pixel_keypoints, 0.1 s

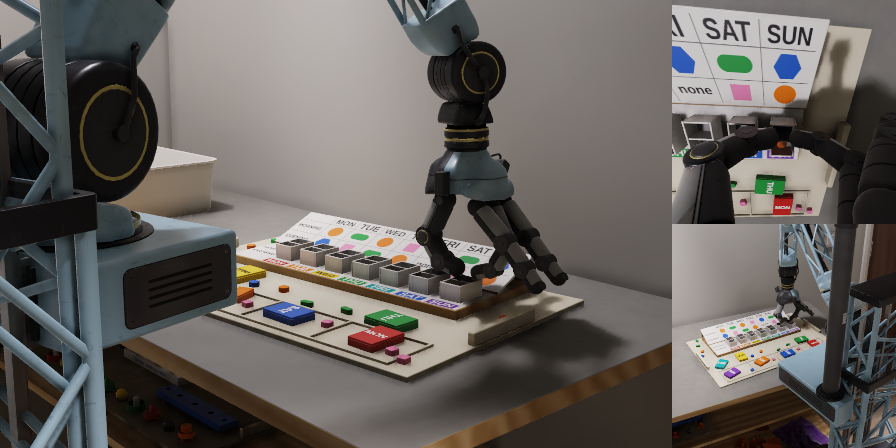R 182 71 1296, 3 98 19, 74 10 -67, 13, tips 0 -19 158, 30 122 159, 0 17 160, -30 125 157. Camera 1199, 0 -98 -22

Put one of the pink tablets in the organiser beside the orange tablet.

R628441493617567495640573492t500499500i500503497r500500500
